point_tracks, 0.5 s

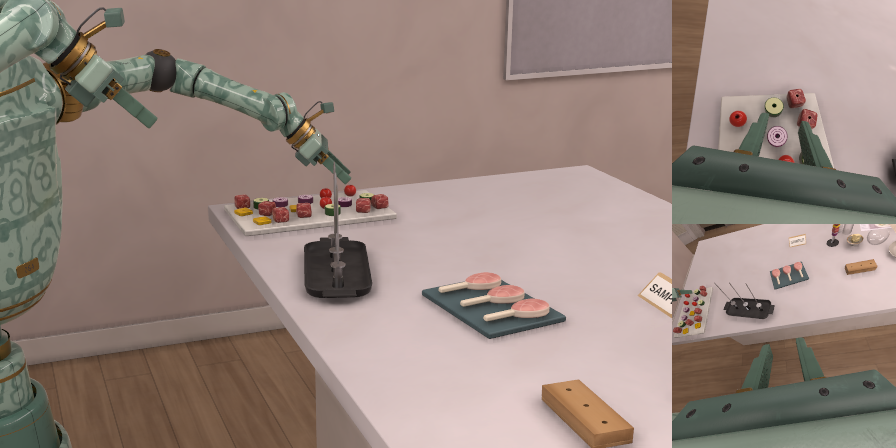R -290 -164 1589, 66 58 48, 38 28 -88, 34. L 19 -112 2387, 72 66 24, 2 31 -95, 43. Base. Camera 734, -1 -95 -32
0: (81.2, 63.0, 1.532)
1: (139.1, 111.2, 1.612)
2: (147.1, 118.1, 1.565)
10: (305.2, 137.8, 2.359)
11: (343.8, 177.4, 2.358)
12: (343.0, 169.9, 2.417)
base: (0.000, 0.000, 0.000)

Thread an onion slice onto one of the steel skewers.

0: (81.1, 63.0, 1.531)
1: (139.1, 111.3, 1.612)
2: (147.1, 118.2, 1.565)
10: (305.1, 144.4, 2.365)
11: (343.7, 183.8, 2.364)
12: (342.9, 176.2, 2.423)
